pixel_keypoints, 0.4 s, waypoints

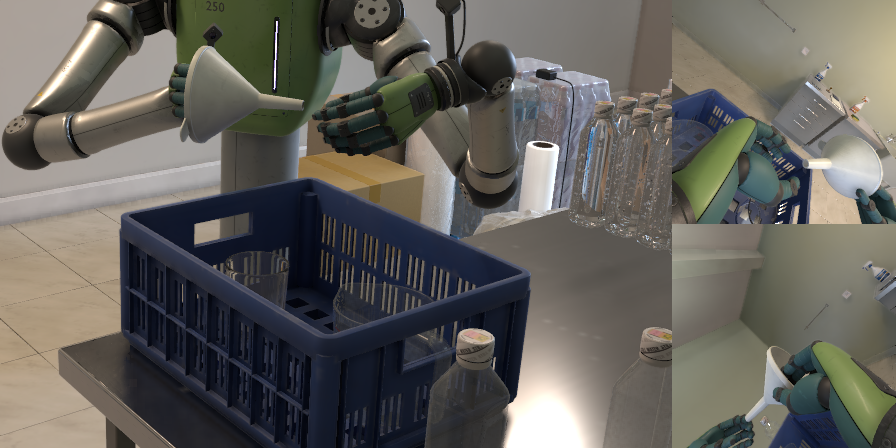R -151 -194 1447, 69 16 -71, -70 -10 -71, 0, tips 16 41 124, 21 58 125, 5 51 124, -12 50 121, -27 53 109. L -8 -146 1368, -92 16 36, 26 -42 87, 35, tips 15 -22 124, 21 -72 126, 4 -72 125, -12 -73 122, -27 -75 109. Camera 692, 6 -94 -35

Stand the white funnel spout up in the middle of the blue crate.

R338288500394293500383289500t499518492i500488495m500498499r500499499l500499500 L578308500499322501486344499t500500500i500500500m500500500r500500500l500500500
